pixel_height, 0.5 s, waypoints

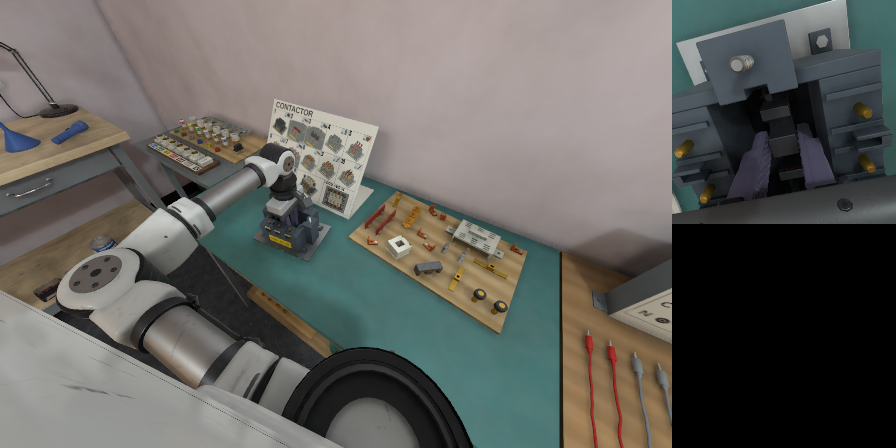R -138 506 471, 0 100 0, -43 0 -90, 26. Base. Head 20 47. Camera 551, 0 73 68, 100 0 0

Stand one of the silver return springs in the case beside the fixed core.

R288205121 B500500500
